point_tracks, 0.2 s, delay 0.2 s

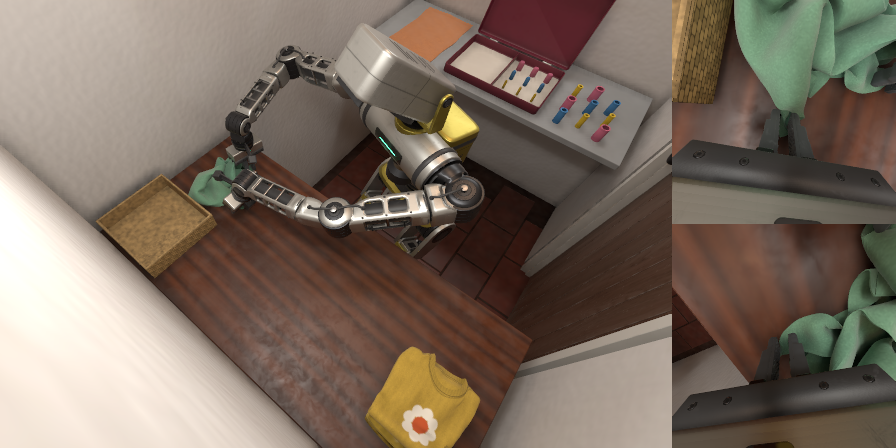R -304 -198 1240, -4 51 86, -76 55 -36, 14. L -323 -66 1159, -35 23 91, 63 -66 41, 13. Base. Camera 1811, 3 -51 -86
0: (242.8, 143.4, 1.136)
1: (253.3, 164.9, 1.246)
2: (245.2, 169.6, 1.234)
10: (241.7, 191.9, 1.050)
11: (241.3, 199.8, 1.166)
12: (233.9, 206.2, 1.152)
base: (0.000, 0.000, 0.000)

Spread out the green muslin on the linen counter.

0: (242.7, 144.1, 1.137)
1: (252.5, 166.0, 1.245)
2: (246.1, 169.7, 1.236)
10: (241.4, 192.2, 1.051)
11: (240.6, 200.5, 1.165)
12: (234.1, 206.0, 1.154)
